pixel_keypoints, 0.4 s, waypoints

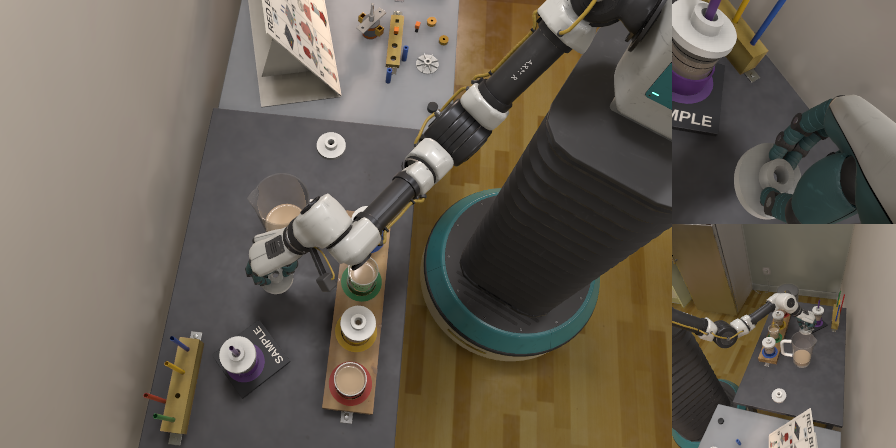R -119 99 1198, 0 36 93, -97 22 -9, 23, tips 16 27 124, 24 64 125, 6 65 125, -9 41 58, -21 40 52. Base. Camera 1275, 0 -36 -93

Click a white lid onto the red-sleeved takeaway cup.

R446569444457591450444600449t500511498i499495499m499494498r499501498l500501498 B500500500
